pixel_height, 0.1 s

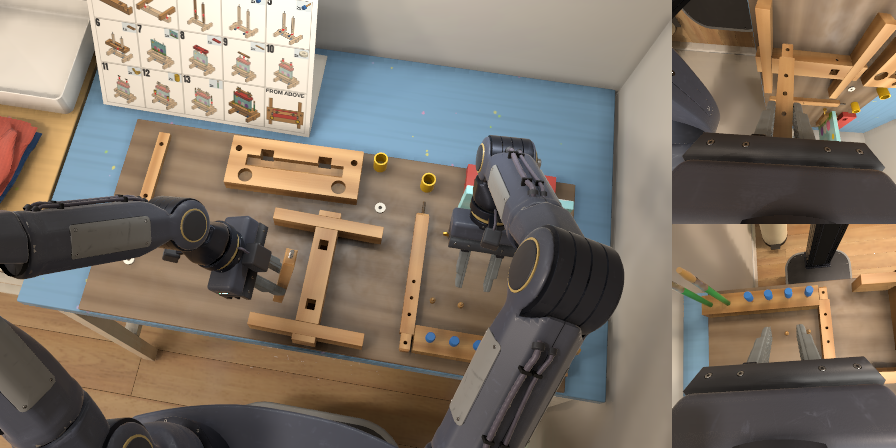R 212 1044 290, -10 82 -57, -99 0 17, 34. L -99 988 278, 52 85 -10, 19 0 98, 23. Base. Camera 1166, -1 94 35, 100 1 0

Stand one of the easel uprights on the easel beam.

R473280122 L294281174497501485477 B500500500
